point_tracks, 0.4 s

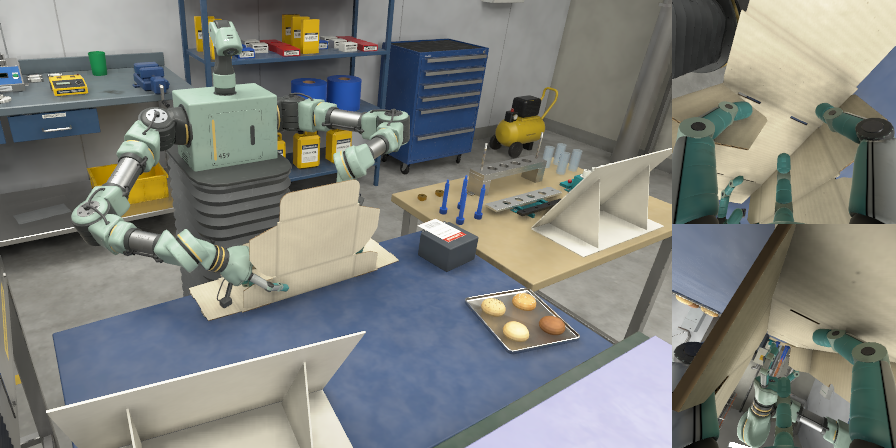R -146 127 1268, 75 29 60, -43 -48 77, 78, tips 0 -48 147, 39 22 146, -41 24 147. L 12 69 1386, -10 93 36, 99 8 6, 81, tips 0 48 147, 43 -23 147, -41 -24 147. Base. Camera 764, 4 -88 -47
0: (232.9, 262.9, 1.196)
1: (282.2, 286.2, 1.230)
2: (268.6, 264.1, 1.305)
3: (0.000, -0.048, 0.147)
4: (0.039, 0.022, 0.146)
5: (-0.041, 0.024, 0.147)
10: (344.2, 206.7, 1.343)
11: (358.2, 250.3, 1.389)
12: (320.7, 247.3, 1.383)
13: (0.000, 0.048, 0.147)
14: (0.043, -0.023, 0.147)
15: (-0.041, -0.024, 0.147)
base: (0.000, 0.000, 0.000)

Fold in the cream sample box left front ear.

0: (232.4, 269.0, 1.206)
1: (283.6, 295.4, 1.229)
2: (266.0, 266.8, 1.327)
3: (0.000, -0.043, 0.147)
4: (0.086, 0.032, 0.136)
10: (352.5, 203.8, 1.348)
11: (366.1, 247.2, 1.395)
12: (329.2, 244.6, 1.387)
14: (0.040, -0.025, 0.146)
